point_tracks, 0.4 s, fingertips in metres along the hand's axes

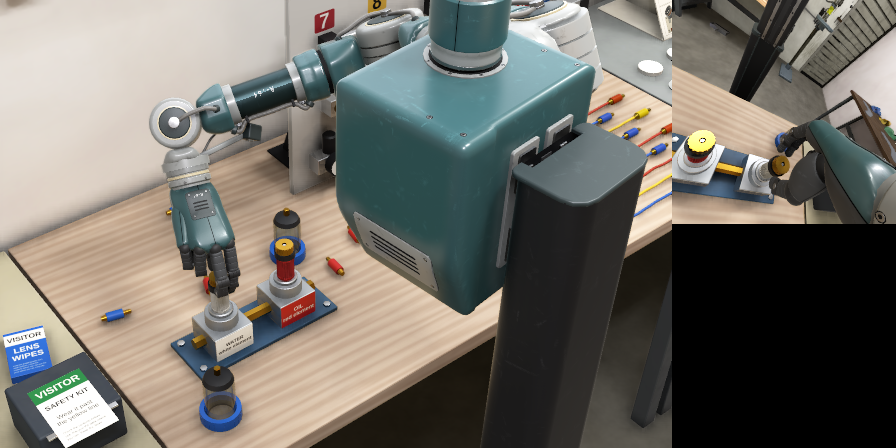R -167 72 1491, 0 78 62, 38 58 -72, 38, tips 15 21 124, 24 73 126, 6 75 125, -10 41 60, -22 40 54. Base. Camera 1136, 1 -78 -63
0: (211.8, 206.8, 1.416)
1: (211.6, 261.2, 1.512)
2: (223.8, 286.1, 1.470)
3 thumb: (0.015, 0.021, 0.124)
4 index: (0.024, 0.073, 0.126)
5 middle: (0.006, 0.075, 0.125)
6 ring: (-0.010, 0.041, 0.060)
7 little: (-0.022, 0.040, 0.054)
base: (0.000, 0.000, 0.000)

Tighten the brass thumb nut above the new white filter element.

0: (210.3, 207.2, 1.414)
1: (196.9, 270.6, 1.495)
2: (236.4, 276.5, 1.485)
4 index: (0.024, 0.074, 0.126)
5 middle: (0.006, 0.074, 0.125)
6 ring: (-0.010, 0.041, 0.065)
7 little: (-0.022, 0.040, 0.057)
